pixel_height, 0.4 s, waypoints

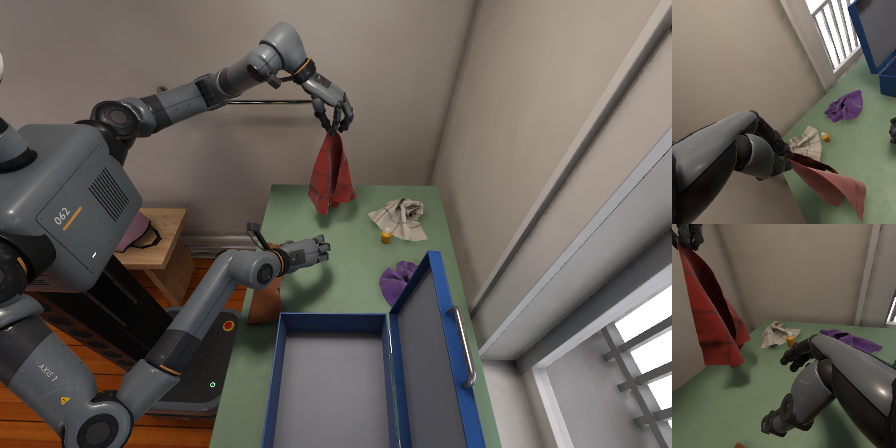R -101 701 534, -10 71 70, 99 0 14, 77, tips 17 0 124, 28 93 125, 6 94 125, -17 93 121. L -26 483 745, 1 100 1, -98 1 21, 2, tips 16 -46 123, 24 -54 126, 6 -74 124, -15 -74 121. Base. Camera 825, -2 76 65, 100 2 0

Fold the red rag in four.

R303243124500500500499t500500500i500500500r500500500 L329127342500500500498t504485495i499512496m500500500r501500500 B500500500
